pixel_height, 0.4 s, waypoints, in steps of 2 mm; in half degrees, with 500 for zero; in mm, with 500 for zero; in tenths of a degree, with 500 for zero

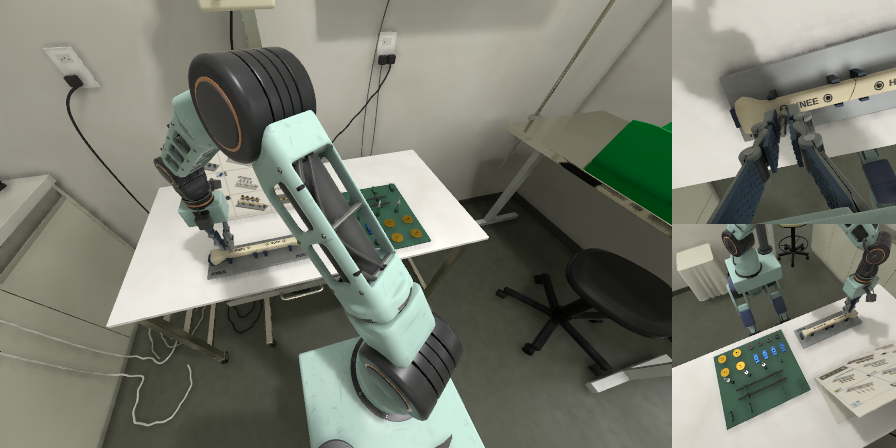R -338 562 398, -3 100 0, 97 3 25, 12. Base. Camera 1422, 0 76 65, 100 0 0

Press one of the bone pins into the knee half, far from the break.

R227245423500500499488
